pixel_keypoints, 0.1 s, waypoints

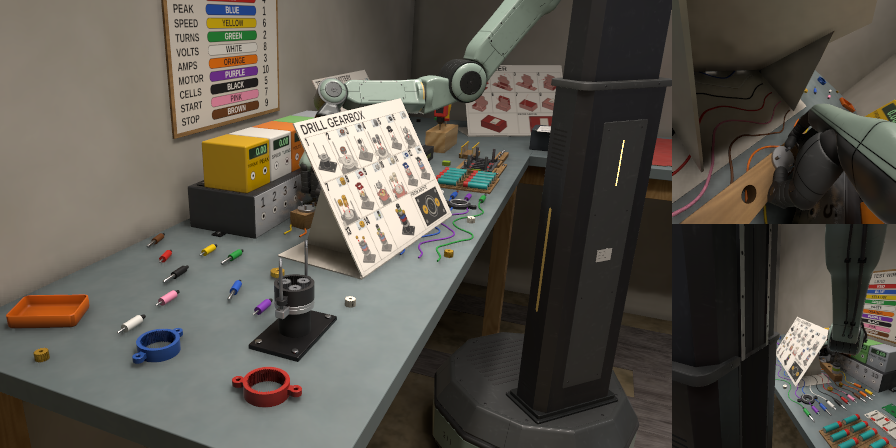R -25 -47 1347, -1 94 34, -22 32 -92, 20, tips 22 28 129, 23 82 131, 8 53 79, -13 51 71. Base. Camera 443, 1 -94 -34

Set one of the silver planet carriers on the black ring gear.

R492394497493467492490472502t501508497i502490497m500501498r500501499 B501500500
